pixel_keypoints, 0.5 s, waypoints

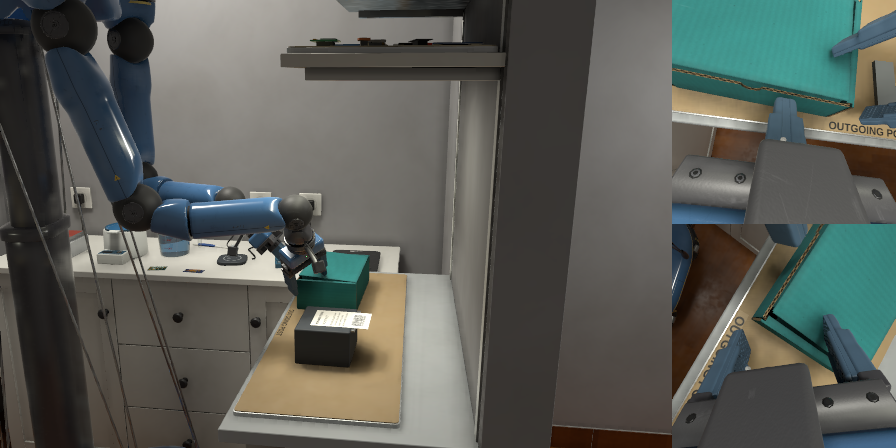R -68 131 1383, 8 69 72, 76 -50 40, 77. L -107 102 1468, 70 71 7, -16 24 -96, 0. Base. Camera 562, 0 -97 -25

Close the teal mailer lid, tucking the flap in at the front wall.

R464537504456602505485572503 L423509501456561501458557501 B500500500
